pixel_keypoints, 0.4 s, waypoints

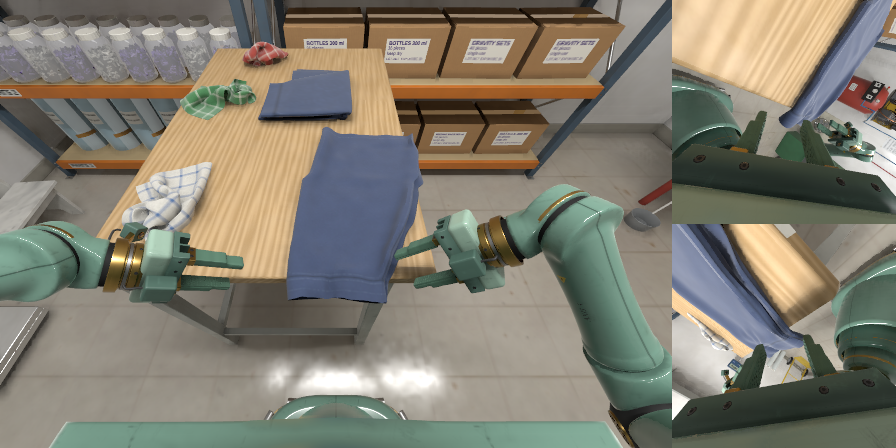R 130 75 428, -68 36 64, 57 81 15, 52. L -181 83 420, 74 20 65, 58 -69 -44, 48. Base. Head 0 55. Camera 1244, 0 -57 -82

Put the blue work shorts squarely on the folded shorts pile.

R671573520581571465596598529 L324576553415570508400598535 B500500500
